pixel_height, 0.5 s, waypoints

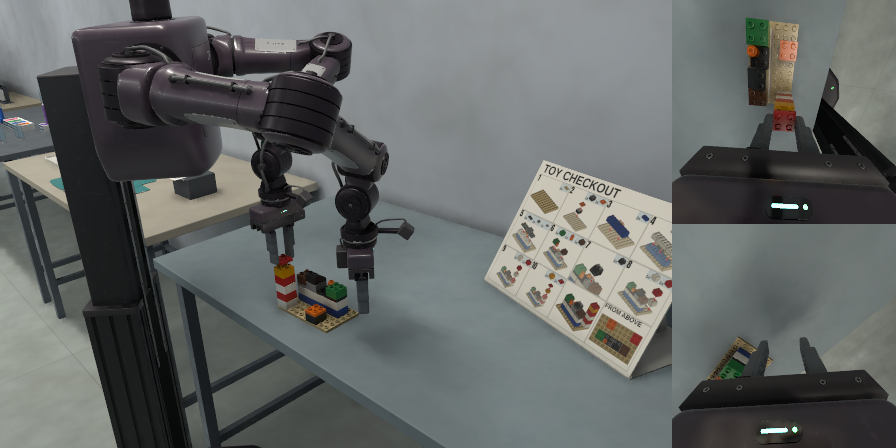R 15 565 1013, 0 100 0, -3 0 -100, 44. L -152 528 1165, 0 100 0, -73 0 -68, 31. Base. Camera 658, -3 37 93, 100 7 0

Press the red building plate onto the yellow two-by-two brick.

R363298093 L281254129500500500469 B500500500
